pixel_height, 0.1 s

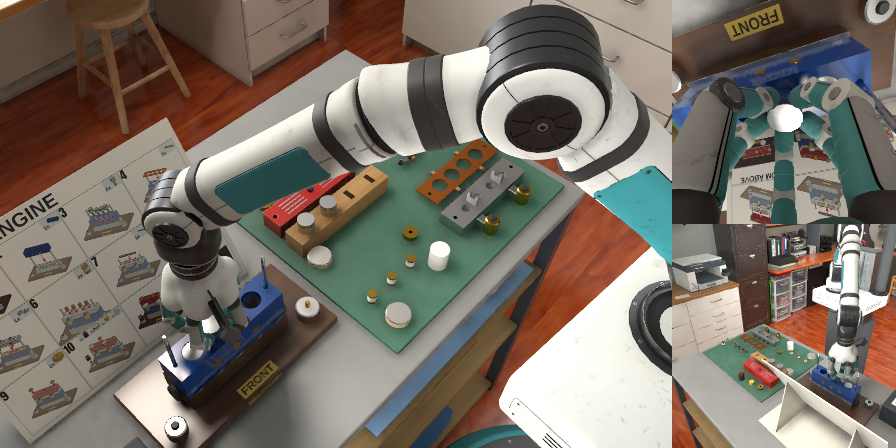R -169 819 475, 0 100 0, -91 0 40, 25, tips 0 -20 146, 20 -6 146, 12 17 147, -12 17 147, -19 -6 147. Base. Camera 951, 1 78 63, 100 -1 0

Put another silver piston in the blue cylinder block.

R210325126500500500485t500509496i487505493m490488492r508488493l514504493
